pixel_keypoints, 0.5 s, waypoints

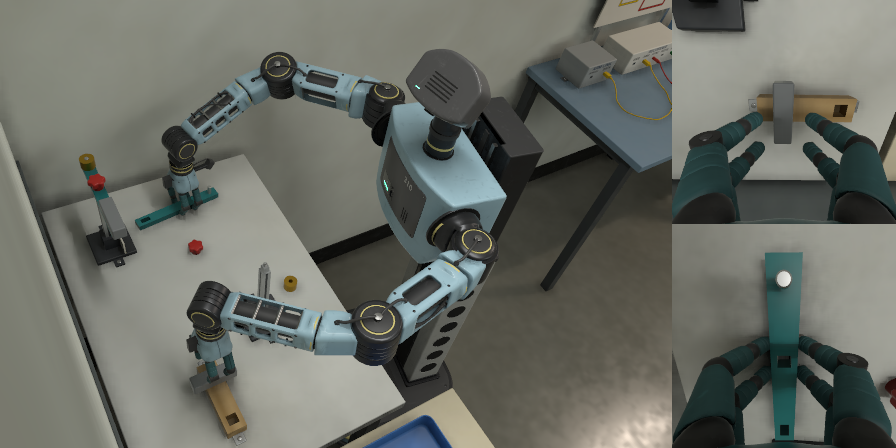R -411 -56 1706, -12 64 76, 60 66 -46, 25, tips 19 -20 131, 19 21 132, -19 20 132, -19 -20 132. L -258 290 1313, -12 64 76, 50 70 -51, 43, tips 19 30 131, 19 -30 131, -19 -30 131, -19 30 131. Base. Camera 2125, 12 -64 -76

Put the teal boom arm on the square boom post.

R345414491346456489351466494t500522490i500468483m500468483r500530484 L375661500382721501371688499t500500500i500500500m500500500r500500500 B500500500
